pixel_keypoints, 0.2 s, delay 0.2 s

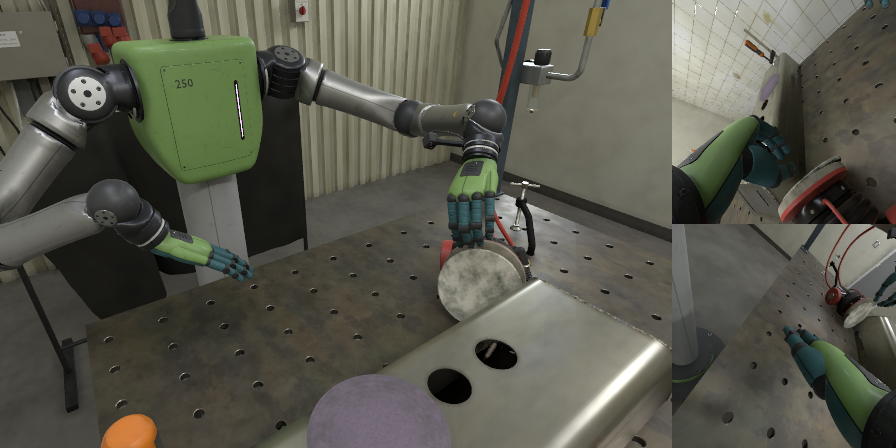R -267 119 776, -6 89 45, 89 -16 43, 30, tips 56 104 74, 27 144 97, 4 153 102, -18 145 97, -40 123 85. L 230 24 725, 14 96 22, 56 -26 79, 13, tips 15 -33 125, 21 -61 125, 4 -60 125, -12 -61 122, -28 -63 109. Camera 544, -2 -88 -47

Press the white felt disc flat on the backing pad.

R352509500347596502370588498i500500500m500500500r500500500 L624417499632514502626523496t500500500i500500500m500500500r500501500l500501500
